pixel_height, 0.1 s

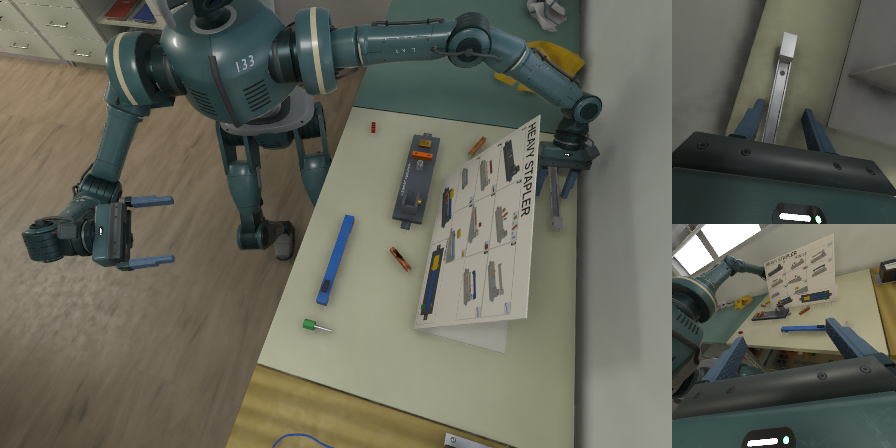R -396 589 327, 96 20 18, 15 16 -98, 110. L 451 831 508, -11 86 -50, -98 0 21, 52. Base. Camera 851, -10 88 47, 99 11 0

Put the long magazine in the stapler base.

R166228261 L550191016 B500500500
